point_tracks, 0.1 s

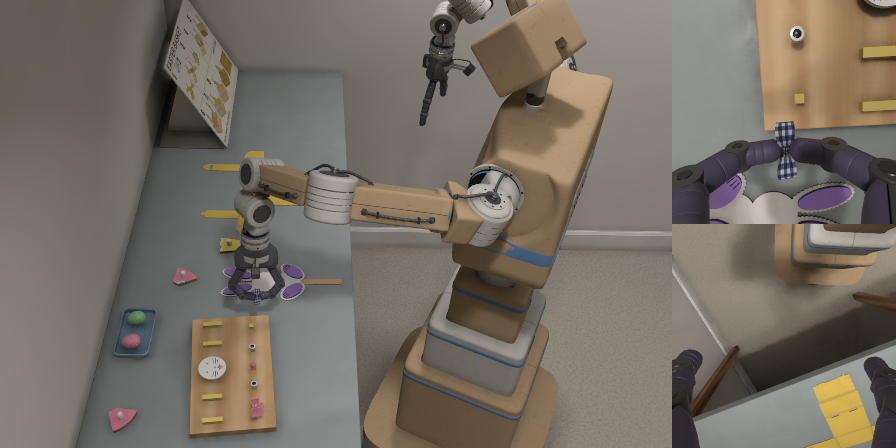R 245 -299 1903, -4 73 68, -43 60 -67, 126, tips 0 -74 146, 0 74 147. L -171 166 1657, -2 86 52, -99 4 -11, 5, tips 0 12 130, 0 -10 130. Base. Camera 1327, 4 -73 -68
0: (438.5, 62.7, 1.821)
1: (442.1, 90.6, 1.952)
2: (421.9, 119.2, 1.854)
3: (0.000, -0.074, 0.146)
4: (0.000, 0.074, 0.147)
10: (255.3, 253.2, 1.594)
11: (251.2, 299.1, 1.655)
12: (262.8, 298.6, 1.658)
13: (0.000, 0.012, 0.130)
14: (0.000, -0.010, 0.130)
base: (0.000, 0.000, 0.000)

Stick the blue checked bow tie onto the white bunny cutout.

0: (438.5, 62.6, 1.822)
1: (442.1, 90.5, 1.952)
2: (421.9, 119.1, 1.854)
10: (266.3, 234.8, 1.630)
11: (263.1, 280.3, 1.691)
12: (272.0, 280.0, 1.693)
13: (0.000, 0.010, 0.129)
14: (0.000, -0.007, 0.129)
